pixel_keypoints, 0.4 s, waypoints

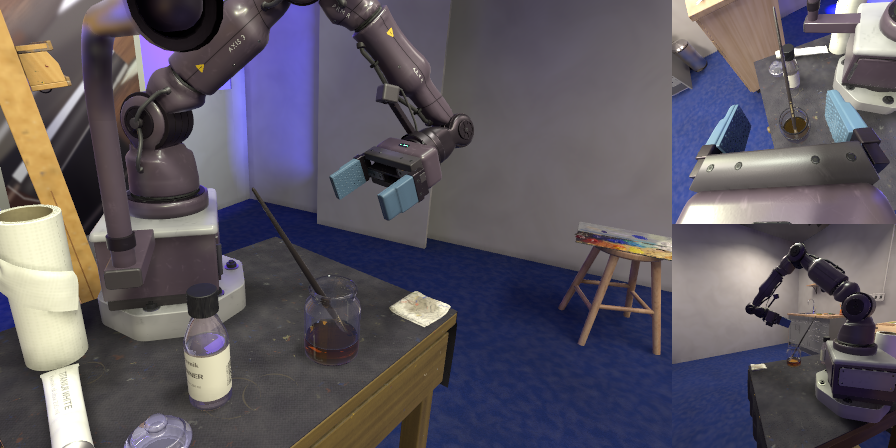R 37 -42 598, -76 53 -38, -59 -30 75, 94. Camera 408, 3 -94 -35

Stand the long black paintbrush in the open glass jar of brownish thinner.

R590369495560447495506419495
